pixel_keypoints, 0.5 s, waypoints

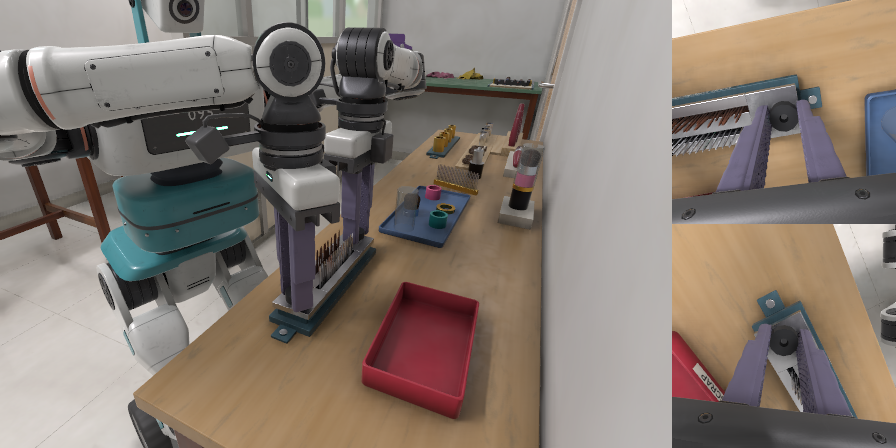R -49 82 455, -2 89 45, -47 -41 79, 26. L 32 10 599, -2 89 45, 49 -39 78, 27. Base. Camera 326, 2 -89 -45

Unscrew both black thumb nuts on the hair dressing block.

R455464500467599539452597465 L522400498516504482521512516 B500500500
